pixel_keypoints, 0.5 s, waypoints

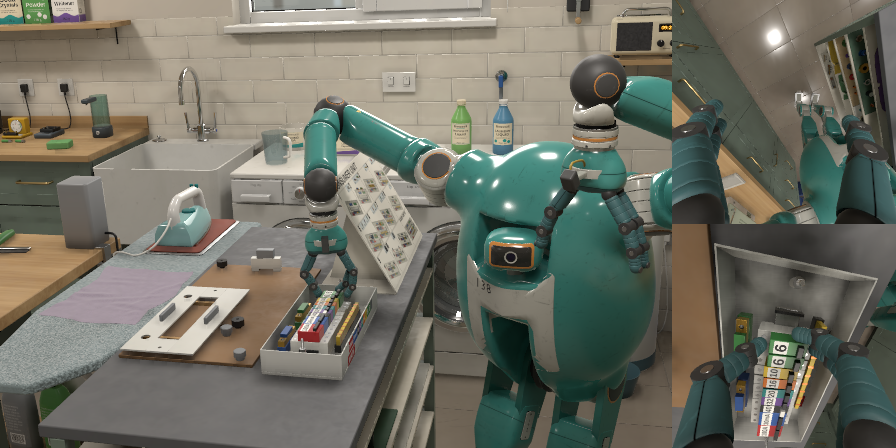R -11 142 1797, 9 95 30, 100 -8 -5, 37, tips 0 -28 145, 12 16 144, -12 36 148. L 356 35 1169, 4 95 30, -72 -18 67, 126, tips 0 75 145, 12 -74 147, -12 -74 147. Base. Camera 1647, -5 -95 -30

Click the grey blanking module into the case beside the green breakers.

R487459485475542486509538485t500492500i500518502m500498499
